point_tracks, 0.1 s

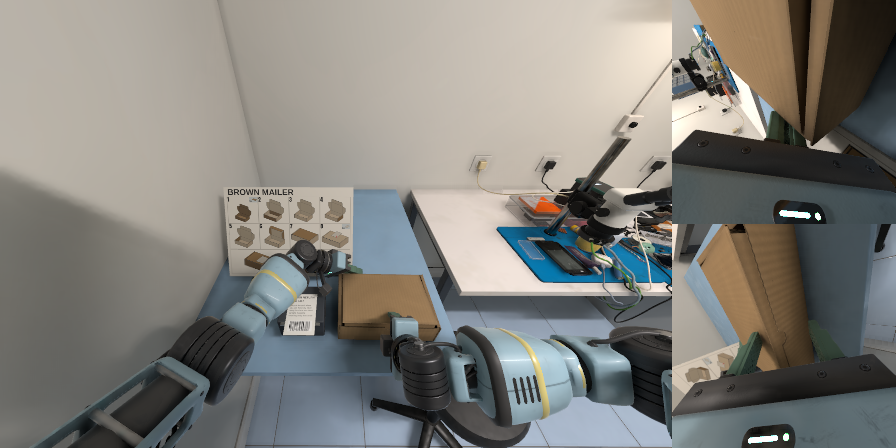R 141 266 562, 1 15 99, -3 99 -15, 66. L 69 154 727, 80 31 51, -60 37 71, 3. Base. Camera 1381, 0 -78 -63
0: (406.0, 349.8, 0.444)
1: (391.6, 312.2, 0.569)
2: (391.7, 348.6, 0.556)
10: (325.8, 262.5, 0.666)
11: (354.1, 271.7, 0.735)
12: (358.9, 270.1, 0.719)
base: (0.000, 0.000, 0.000)

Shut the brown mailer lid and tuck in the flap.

0: (404.7, 353.6, 0.450)
1: (390.8, 315.8, 0.575)
2: (390.9, 351.7, 0.562)
10: (325.9, 262.4, 0.666)
11: (353.8, 271.7, 0.737)
12: (359.3, 269.9, 0.718)
